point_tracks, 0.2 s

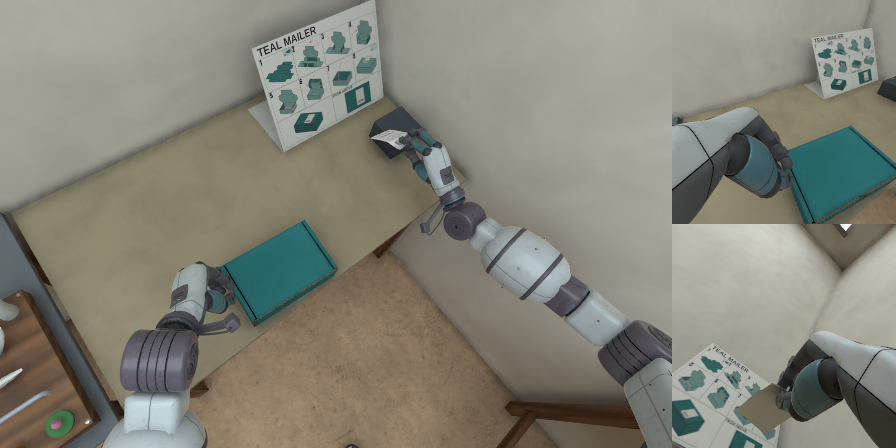R 186 -212 974, -52 -62 59, -7 -65 -75, 0, tips 21 51 152, 30 67 154, 6 65 154. L -225 140 762, 26 25 93, 49 80 -35, 3, tips 22 -46 154, 30 -70 155, 6 -70 154. Base. Camera 950, 16 -40 -90
0: (436.7, 166.7, 0.904)
1: (405.5, 145.4, 0.982)
2: (406.0, 139.2, 0.967)
3: (0.021, 0.051, 0.152)
4: (0.030, 0.067, 0.154)
5: (0.006, 0.065, 0.154)
10: (189.4, 286.0, 0.649)
11: (228.0, 296.1, 0.758)
12: (223.6, 286.3, 0.766)
13: (0.022, -0.046, 0.154)
14: (0.030, -0.070, 0.155)
15: (0.006, -0.070, 0.154)
base: (0.000, 0.000, 0.000)

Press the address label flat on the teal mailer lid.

0: (425.0, 179.5, 0.880)
1: (394.2, 155.8, 0.956)
2: (394.8, 149.5, 0.941)
3: (0.022, 0.063, 0.148)
4: (0.029, 0.057, 0.150)
5: (0.006, 0.060, 0.152)
10: (192.8, 281.6, 0.654)
11: (230.9, 292.5, 0.762)
12: (226.6, 283.1, 0.770)
13: (0.022, -0.047, 0.153)
14: (0.030, -0.069, 0.155)
15: (0.006, -0.071, 0.154)
